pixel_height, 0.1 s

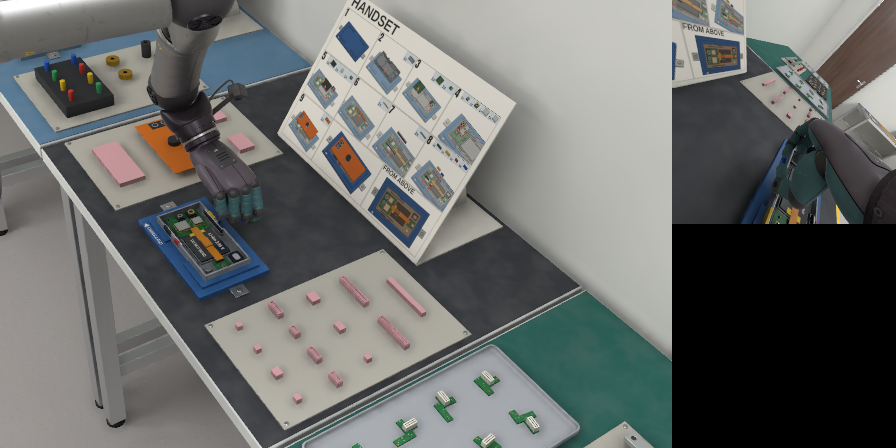R -82 933 1100, 11 99 -11, 70 -16 -70, 4, tips 18 31 107, 18 58 108, 7 43 72, -10 40 64, -21 39 58. Base. Camera 979, 5 64 76, 100 -7 0

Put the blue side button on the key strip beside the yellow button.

R224217041498517499498t500501498i500497499m500500500r500500500l500500500
